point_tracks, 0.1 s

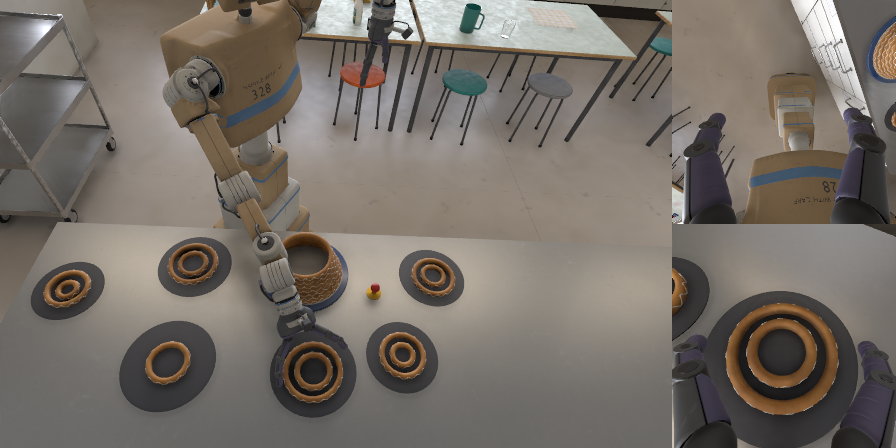R -55 337 949, 34 93 14, -84 37 -39, 126, tips 0 -89 137, 0 88 138. L 109 -437 1122, -7 64 77, -47 66 -59, 126, tips 0 75 146, 0 -74 147. Base. Camera 994, 8 -63 -77
0: (294.1, 319.1, 0.932)
1: (337.7, 349.0, 0.978)
2: (284.6, 380.0, 0.921)
3: (0.000, -0.089, 0.137)
4: (0.000, 0.088, 0.138)
10: (380.1, 25.0, 1.030)
11: (362.3, 79.9, 1.079)
12: (383.9, 57.8, 1.165)
13: (0.000, 0.075, 0.146)
14: (0.000, -0.074, 0.147)
base: (0.000, 0.000, 0.000)

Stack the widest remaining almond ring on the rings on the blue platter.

0: (294.1, 322.5, 0.945)
1: (337.1, 351.8, 0.991)
2: (284.7, 382.6, 0.934)
10: (380.2, 25.0, 1.031)
11: (362.3, 79.8, 1.079)
12: (383.9, 57.8, 1.166)
